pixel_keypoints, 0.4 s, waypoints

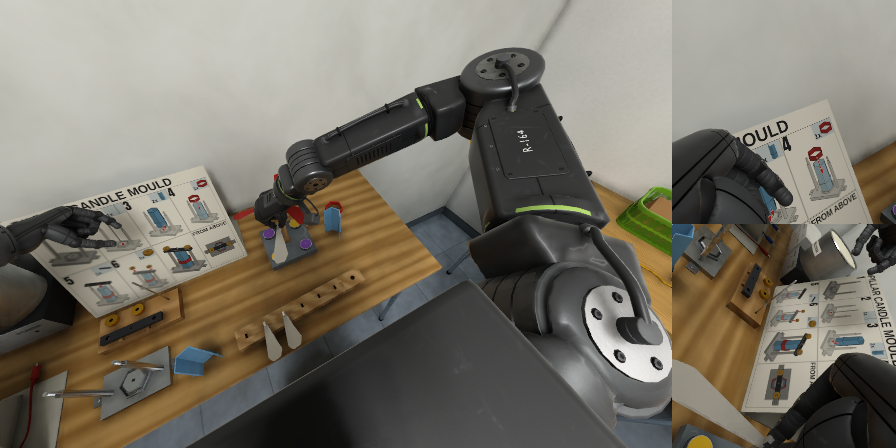R -139 3 530, 1 43 90, -99 13 -6, 0, tips 13 33 105, 13 46 106, 5 38 55, -9 35 49, -18 34 44. L -438 19 436, 53 32 78, 26 82 -51, 16, tips 13 -19 105, 13 -60 106, 5 -36 62, -9 -33 56, -18 -33 50. Base. Head -27 54. Camera 656, 0 -59 -81

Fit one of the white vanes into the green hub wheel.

R414411513436456515429456518t501510497i501489497m500500500r500500500l500500500 L173480500273523503278504496t501500500i500501500m500500500r500500500l500500500 B500500500
